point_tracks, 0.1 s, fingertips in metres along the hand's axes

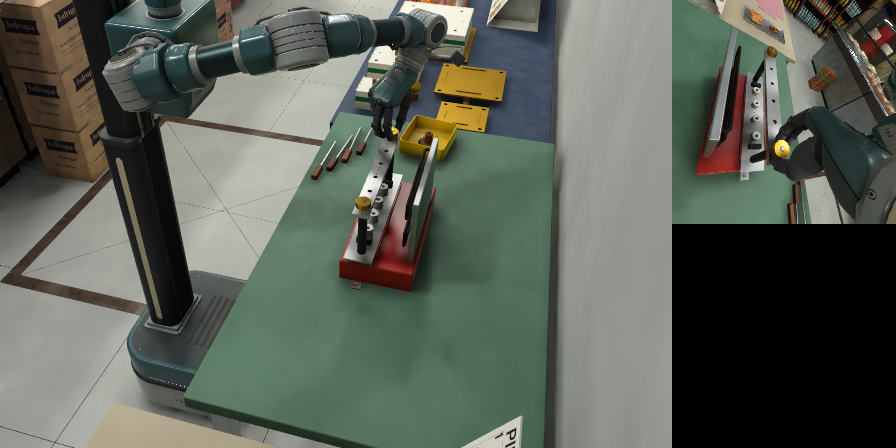R 122 -203 1358, -1 76 65, -69 46 -55, 21, tips 15 28 124, 24 64 125, 6 65 125, -10 42 56, -22 41 51. Base. Camera 918, 1 -76 -65
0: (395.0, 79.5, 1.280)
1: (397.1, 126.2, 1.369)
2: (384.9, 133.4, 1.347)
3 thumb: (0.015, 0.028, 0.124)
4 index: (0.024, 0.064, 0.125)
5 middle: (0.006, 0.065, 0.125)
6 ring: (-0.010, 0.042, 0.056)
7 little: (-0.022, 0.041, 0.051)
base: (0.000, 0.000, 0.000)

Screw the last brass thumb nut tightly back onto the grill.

0: (394.2, 79.1, 1.280)
1: (396.6, 128.4, 1.361)
2: (385.0, 130.4, 1.355)
3 thumb: (0.016, 0.047, 0.118)
4 index: (0.022, 0.053, 0.122)
5 middle: (0.006, 0.056, 0.122)
6 ring: (-0.010, 0.043, 0.056)
7 little: (-0.021, 0.041, 0.052)
